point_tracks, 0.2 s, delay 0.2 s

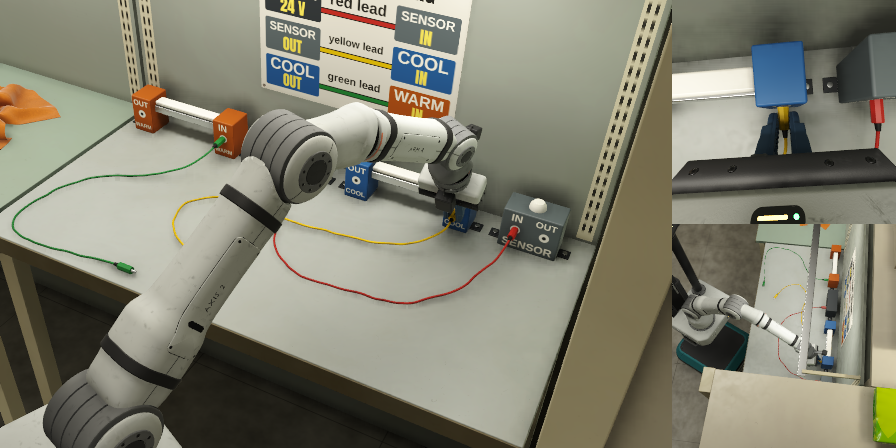R 219 -21 1441, 16 49 86, 90 29 -33, 13. Camera 917, 4 -79 -61
0: (450.8, 176.9, 1.338)
1: (444.6, 209.3, 1.447)
2: (461.2, 214.3, 1.436)

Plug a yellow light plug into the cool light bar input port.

0: (450.2, 177.0, 1.335)
1: (439.2, 207.9, 1.447)
2: (465.6, 215.8, 1.430)
